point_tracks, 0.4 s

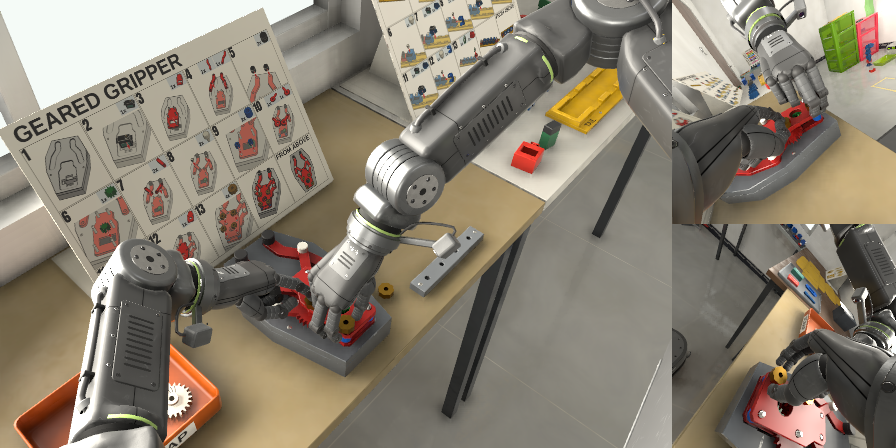R 11 122 748, -1 68 73, -74 49 -47, 26, tips 13 20 104, 20 59 105, 6 59 105, -8 34 55, -18 32 50. L -74 122 762, 34 69 64, -69 65 -33, 0, tips 27 -65 79, 24 -92 102, 4 -33 54, -8 -31 50, -19 -31 46. Base. Camera 701, 1 -69 -72
0: (346.6, 259.4, 0.661)
1: (357.5, 311.2, 0.759)
2: (330.3, 332.2, 0.737)
3: (0.013, 0.020, 0.104)
4: (0.020, 0.059, 0.105)
5: (0.006, 0.059, 0.105)
6: (-0.008, 0.034, 0.055)
7: (-0.018, 0.032, 0.050)
10: (233.6, 258.1, 0.686)
11: (270.6, 325.6, 0.759)
12: (282.0, 314.5, 0.766)
13: (0.027, -0.065, 0.079)
14: (0.024, -0.092, 0.102)
15: (0.004, -0.033, 0.054)
16: (-0.008, -0.031, 0.050)
17: (-0.019, -0.031, 0.046)
base: (0.000, 0.000, 0.000)

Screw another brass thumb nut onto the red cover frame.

0: (347.1, 258.2, 0.663)
1: (341.6, 306.0, 0.765)
2: (348.1, 336.4, 0.734)
5: (0.005, 0.059, 0.105)
7: (-0.018, 0.032, 0.049)
10: (234.5, 259.8, 0.689)
11: (270.0, 327.8, 0.762)
12: (281.4, 316.8, 0.769)
14: (0.020, -0.078, 0.106)
16: (-0.008, -0.032, 0.049)
17: (-0.018, -0.031, 0.046)
